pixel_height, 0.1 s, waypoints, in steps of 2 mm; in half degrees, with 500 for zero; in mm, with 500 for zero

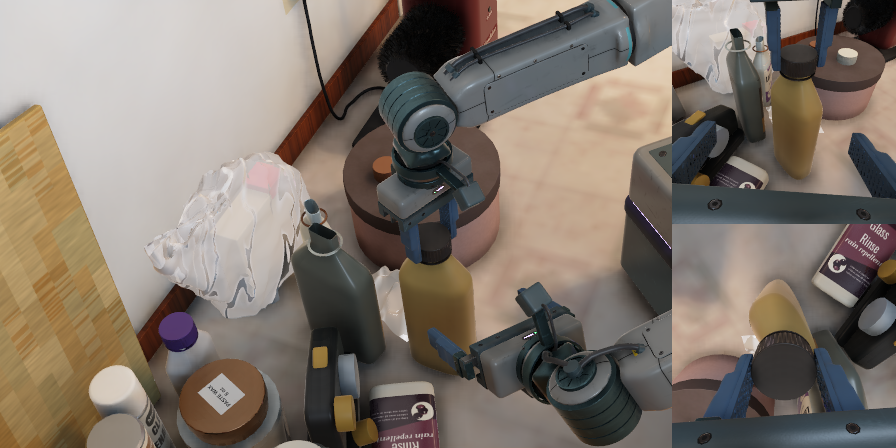R -7 853 775, 0 100 0, -79 0 -61, 48. L 43 848 641, -42 41 81, 90 7 43, 110. Camera 1110, -11 72 69, 99 15 0

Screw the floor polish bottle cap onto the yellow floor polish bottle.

R429224142500508500490 L483320129500500500500
